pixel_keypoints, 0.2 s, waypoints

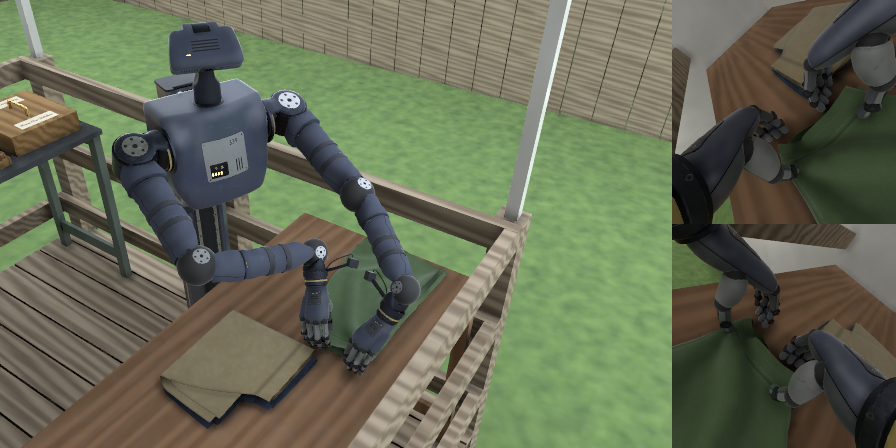R -21 291 1628, 19 81 55, -16 58 -80, 44, tips 15 17 124, 21 76 125, 4 76 125, -12 78 122, -28 79 109. L 60 336 1573, -9 75 66, 75 -38 54, 52, tips 15 -13 125, 21 -80 126, 4 -81 125, -13 -81 122, -28 -83 110. Base. Camera 1224, 2 -81 -59

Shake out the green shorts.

R482616503493655501489678504t500500500i500501500m500500500r500501500l500500500 L529653503532689502513708504i500500500m500500500r500500500l500500500 B500500500
